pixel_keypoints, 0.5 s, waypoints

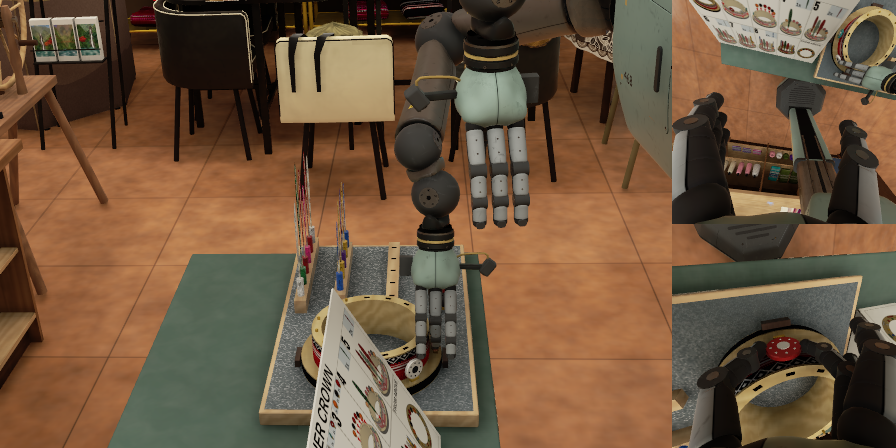R 163 180 1554, 2 98 21, -9 21 -97, 36, tips 0 -28 145, 23 79 144, 0 25 146, -23 79 144. L 177 -45 1111, 5 89 45, -5 -45 89, 126, tips 0 76 145, 23 -74 147, 0 -74 147, -23 -74 147. Base. Camera 1727, -5 -89 -45

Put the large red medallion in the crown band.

R598557500598653502598672499t500499500i500500500m500501500r500500500 L652295500 B500500500
